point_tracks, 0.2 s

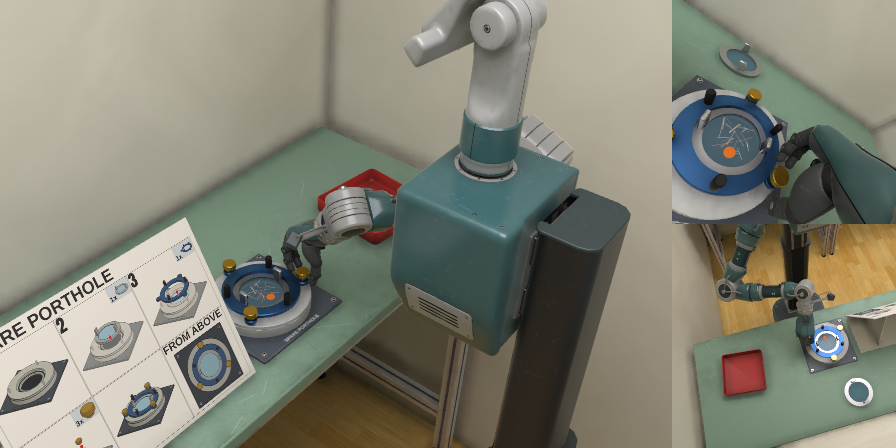R -61 89 1634, -4 80 60, -61 -50 62, 41, tips 15 19 124, 24 75 126, 6 74 125, -10 40 66, -21 39 59. Base. Camera 1112, 3 -80 -60
0: (303.4, 219.5, 1.562)
1: (312.1, 278.8, 1.616)
2: (293.3, 261.8, 1.653)
3: (0.015, 0.019, 0.124)
4: (0.024, 0.075, 0.126)
5: (0.006, 0.074, 0.125)
6: (-0.010, 0.040, 0.066)
7: (-0.021, 0.039, 0.059)
base: (0.000, 0.000, 0.000)

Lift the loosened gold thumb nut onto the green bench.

0: (302.7, 218.8, 1.561)
1: (311.3, 278.2, 1.615)
2: (292.5, 261.2, 1.652)
4: (0.024, 0.076, 0.126)
